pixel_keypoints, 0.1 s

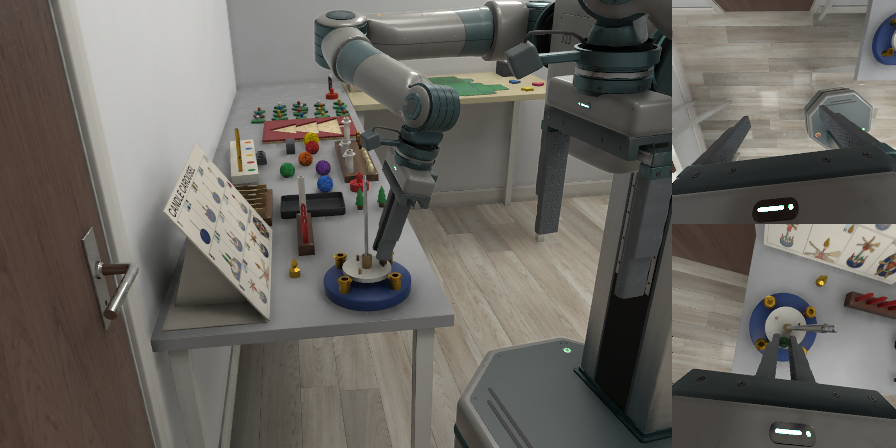R 81 43 990, -25 85 46, -15 -50 85, 18. L 254 26 583, 4 90 42, -22 -40 89, 128. Base. Camera 541, -4 -91 -42

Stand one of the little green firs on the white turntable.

R571442515549538510546530496 L763368500706494500795591500 B500500500
